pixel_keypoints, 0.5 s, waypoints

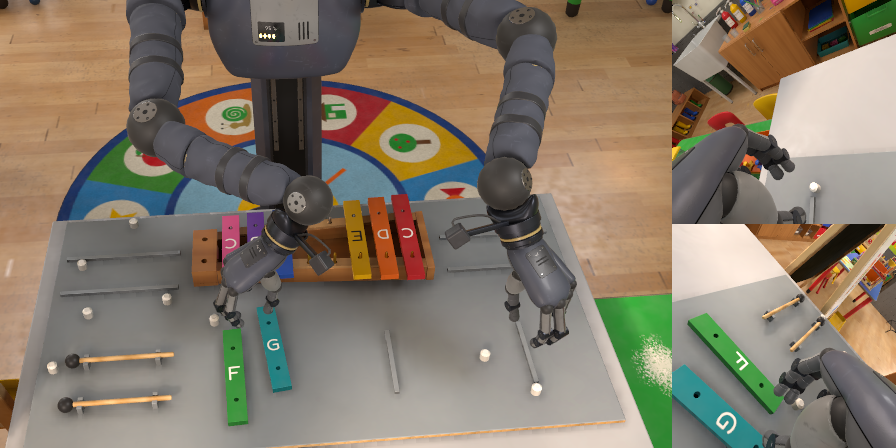R -132 140 1320, 0 70 71, -92 27 -27, 35, tips 15 22 124, 24 72 125, 7 71 125, -10 41 66, -21 39 59. L 279 148 1210, -1 70 71, -59 -58 56, 36, tips 15 -21 125, 24 -72 126, 7 -72 126, -10 -40 66, -22 -40 59. Camera 1104, 1 -71 -71

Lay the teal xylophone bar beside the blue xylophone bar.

R430571507452641504416650508t500500500r500500500l499500499 L731592490702654491725690491t500500500i500500500m500500500r500500500l500500499
